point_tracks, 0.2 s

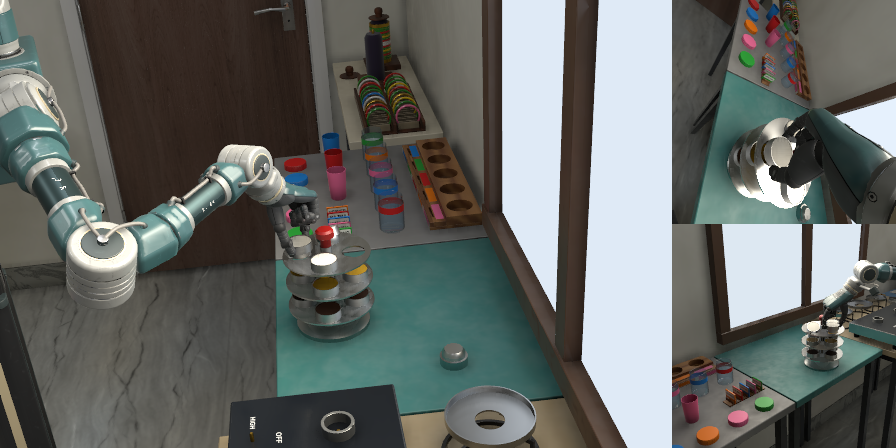R -69 31 1633, 27 89 37, 41 -45 79, 28, tips 15 17 125, 15 75 125, 7 45 63, -10 42 56, -22 42 51. Base. Camera 1745, -9 -89 -46
0: (278.4, 180.8, 1.589)
1: (291.6, 246.2, 1.614)
2: (303.1, 234.0, 1.652)
3: (0.015, 0.017, 0.125)
4: (0.015, 0.075, 0.125)
5: (0.007, 0.045, 0.063)
6: (-0.010, 0.042, 0.056)
7: (-0.022, 0.042, 0.051)
base: (0.000, 0.000, 0.000)

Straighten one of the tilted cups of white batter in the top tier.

0: (278.9, 183.4, 1.593)
1: (293.9, 246.6, 1.624)
2: (301.7, 238.3, 1.650)
3: (0.015, 0.029, 0.123)
4: (0.016, 0.063, 0.123)
